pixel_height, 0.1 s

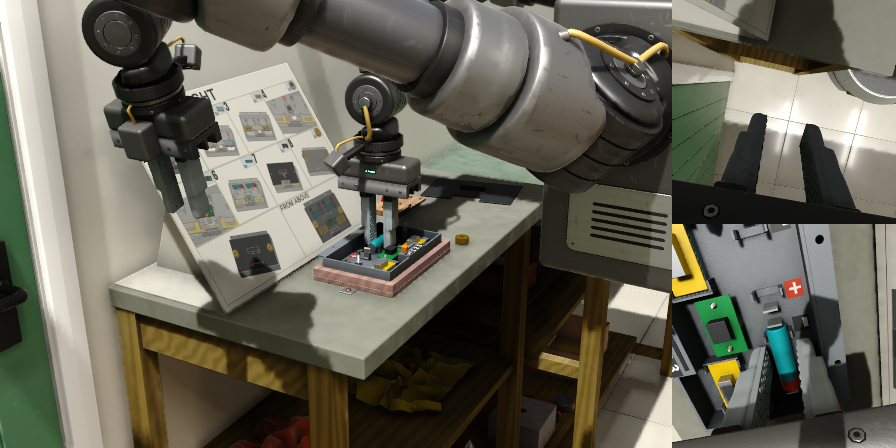R 51 457 1154, 1 100 1, -85 0 53, 21. L -171 300 873, 14 97 22, 85 0 -53, 27. Base. Camera 486, -1 35 94, 100 3 0

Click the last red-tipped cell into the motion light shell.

R379223047500500500500 L185201186500500500500 B500500500
